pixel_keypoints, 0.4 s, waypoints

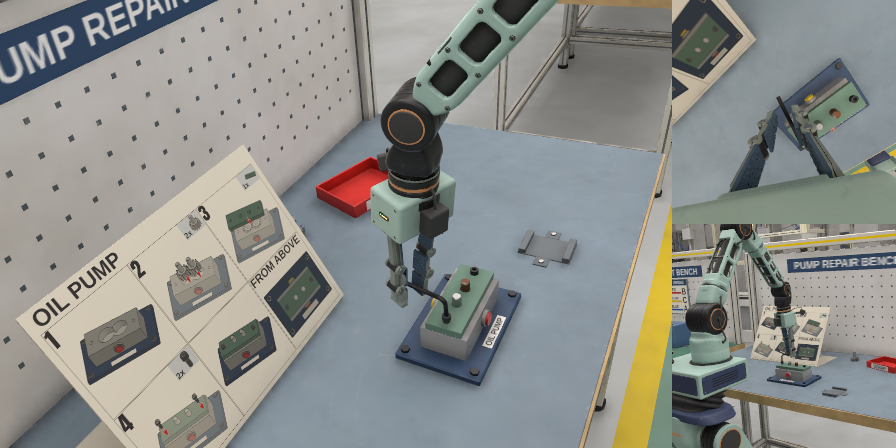R 106 89 895, 5 77 63, 81 -40 43, 26. Base. Camera 702, -11 -81 -57

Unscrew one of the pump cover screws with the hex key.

R584485511565580522582566516
